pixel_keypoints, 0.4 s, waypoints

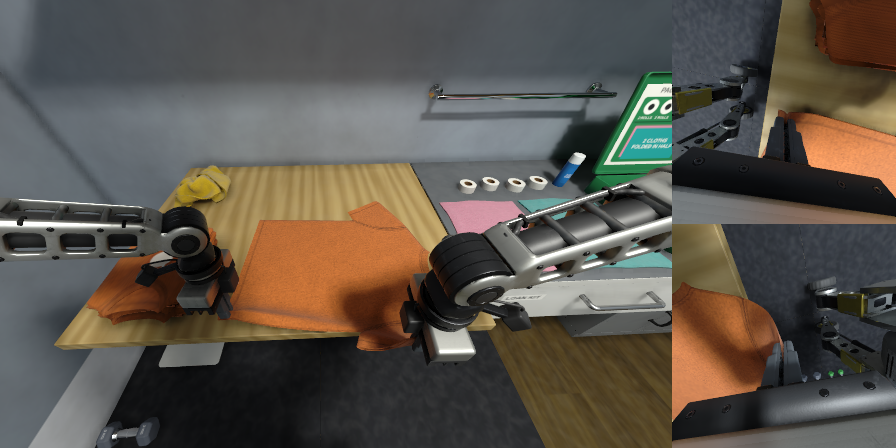R 138 196 394, 0 72 70, 2 70 -72, 2. L -227 176 483, 0 79 62, -2 -62 79, 4. Base. Head -2 43. Camera 1356, 0 -73 -69

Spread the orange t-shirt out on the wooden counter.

R596543567576605537579619545 L373542529392603504389613513 B499500500 E499499
